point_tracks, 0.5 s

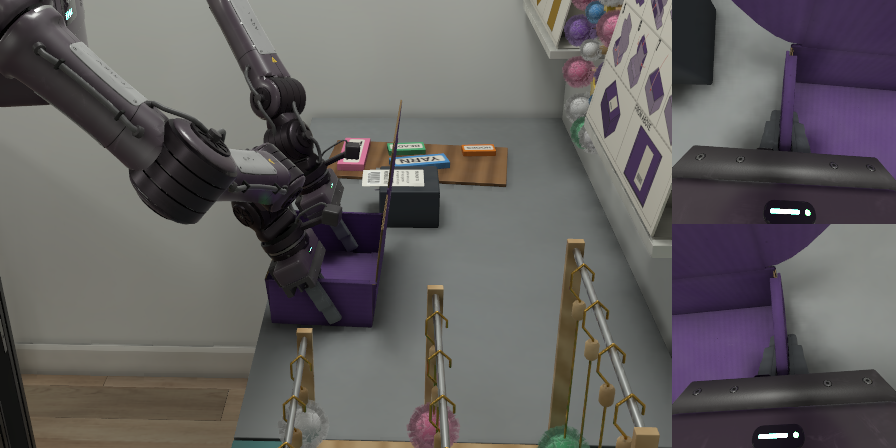R -5 133 1406, 51 80 33, -13 45 -89, 10. L 25 29 1615, 50 80 33, -12 45 -89, 10. Base. Camera 767, -2 -90 -44
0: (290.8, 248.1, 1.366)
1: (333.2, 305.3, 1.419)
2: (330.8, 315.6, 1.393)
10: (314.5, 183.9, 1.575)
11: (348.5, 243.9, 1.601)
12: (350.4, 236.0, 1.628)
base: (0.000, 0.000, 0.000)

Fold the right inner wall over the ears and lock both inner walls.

0: (290.0, 259.3, 1.373)
1: (333.8, 313.2, 1.431)
2: (329.8, 328.8, 1.392)
10: (313.0, 193.4, 1.584)
11: (347.5, 254.5, 1.602)
12: (350.5, 242.6, 1.642)
